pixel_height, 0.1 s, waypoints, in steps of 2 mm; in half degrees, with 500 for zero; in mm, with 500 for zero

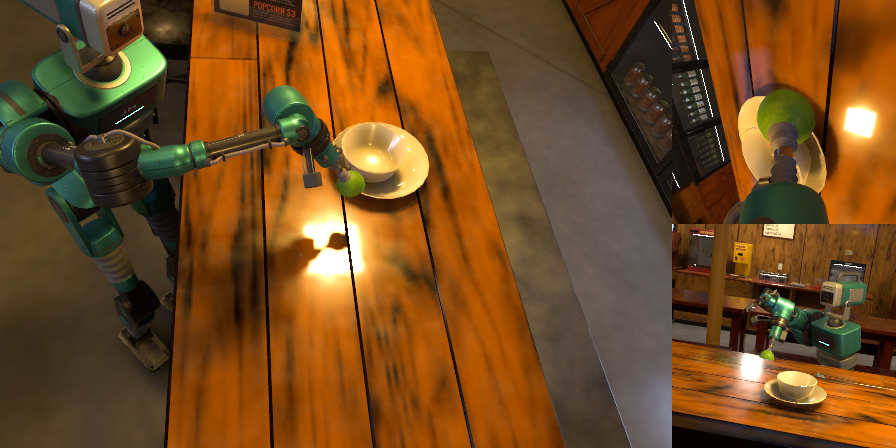R 118 821 668, 63 78 -6, -76 59 -28, 0. Camera 2007, 10 82 56, 99 -12 0

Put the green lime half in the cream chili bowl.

R358144588500490497500
